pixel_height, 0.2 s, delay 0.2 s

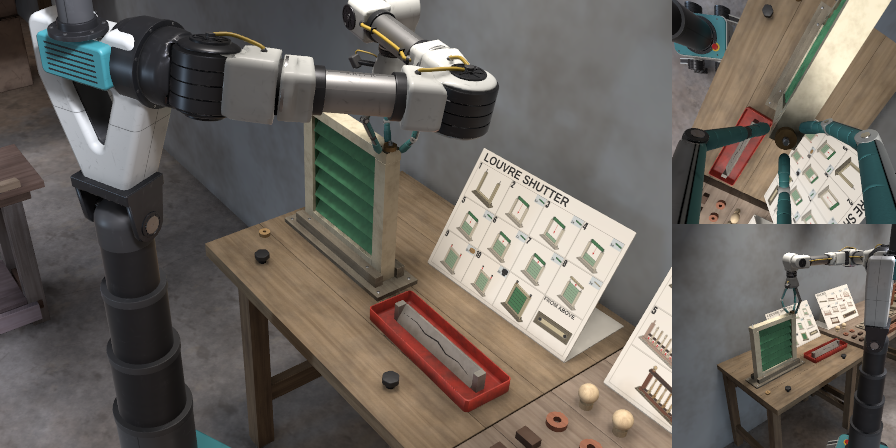R 115 846 1536, 0 100 0, 82 0 57, 43, tips 0 -27 199, 25 14 200, -23 14 199. Base. Camera 1206, 0 56 83, 100 0 0

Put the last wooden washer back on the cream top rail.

R386130390500500500501t500499500i499500500m500500500 B500500500
